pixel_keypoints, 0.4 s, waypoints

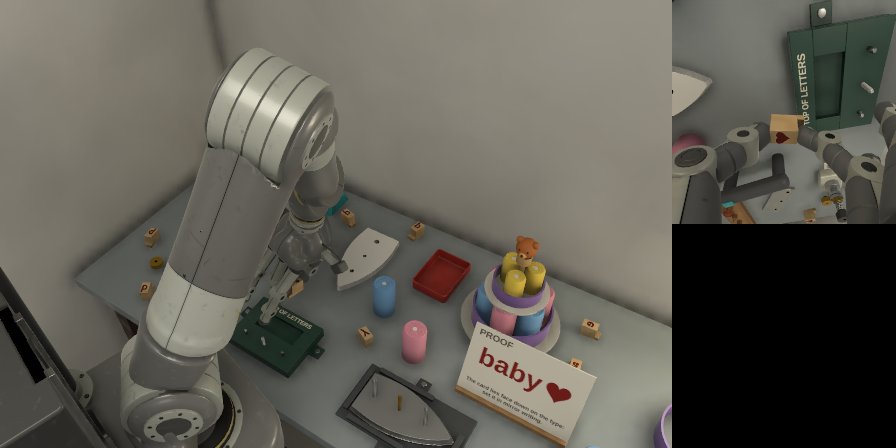R -79 107 1183, -16 64 75, -72 44 -53, 22, tips 0 -24 175, 30 96 176, 0 21 177, -30 96 176. Base. Camera 996, -5 -71 -70

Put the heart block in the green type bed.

R436546494434600488425613493t500513496i500500500m500480492r500500500
